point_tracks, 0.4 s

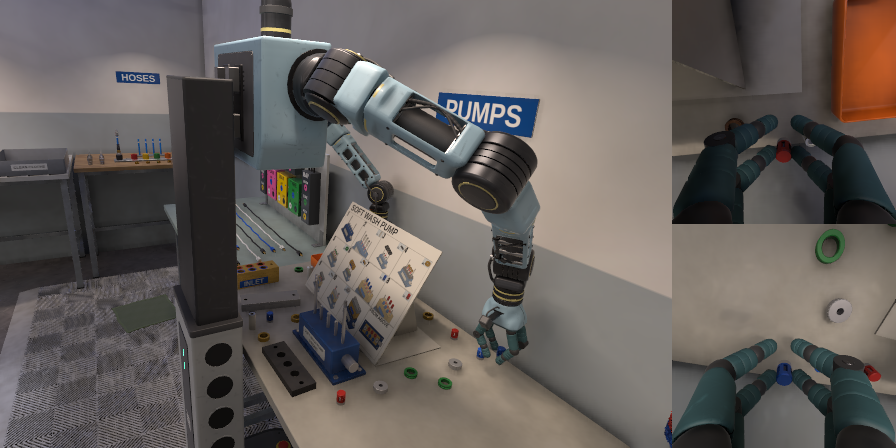R 357 281 910, 0 93 37, -66 -28 70, 13, tips 19 -14 131, 19 15 132, -19 15 131, -19 -15 131. L 124 111 1343, -6 94 32, -37 -32 87, 12, tips 19 14 131, 19 -14 131, -19 -15 131, -19 15 131. Base. Camera 1410, 5 -94 -32
0: (505.0, 303.8, 0.866)
1: (503.8, 354.2, 0.898)
2: (490.0, 346.9, 0.921)
3: (0.019, -0.014, 0.131)
4: (0.019, 0.015, 0.132)
5: (-0.019, 0.015, 0.131)
6: (-0.019, -0.015, 0.131)
10: (376.5, 222.1, 1.304)
11: (370.8, 255.0, 1.357)
12: (375.2, 258.9, 1.329)
13: (0.019, 0.014, 0.131)
14: (0.019, -0.014, 0.131)
15: (-0.019, -0.015, 0.131)
16: (-0.019, 0.015, 0.131)
base: (0.000, 0.000, 0.000)

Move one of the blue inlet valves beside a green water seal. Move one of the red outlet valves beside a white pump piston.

0: (483.9, 320.4, 0.791)
1: (483.3, 374.3, 0.825)
2: (467.9, 366.4, 0.846)
3: (0.019, -0.014, 0.132)
4: (0.019, 0.015, 0.131)
5: (-0.019, 0.010, 0.130)
6: (-0.019, -0.010, 0.129)
10: (364.0, 209.7, 1.341)
11: (359.5, 242.1, 1.394)
12: (362.7, 245.7, 1.365)
15: (-0.019, -0.010, 0.129)
16: (-0.019, 0.010, 0.130)
